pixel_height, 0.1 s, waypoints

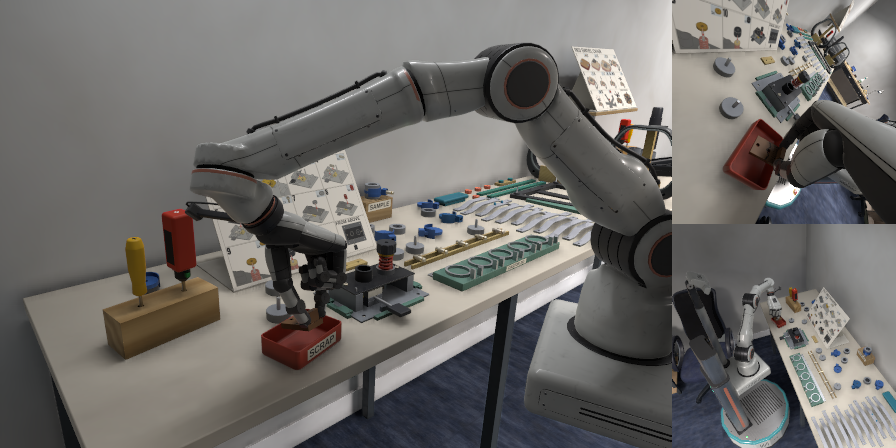R -41 395 725, 17 98 -13, 62 0 79, 6, tips 19 50 176, 22 92 178, 9 63 93, -14 59 83, -31 58 75. Base. Camera 476, 0 31 95, 100 -1 0

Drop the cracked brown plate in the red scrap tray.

R307315073507502508494t501503499i501496499m500500500r500500500l500501499 B500500500
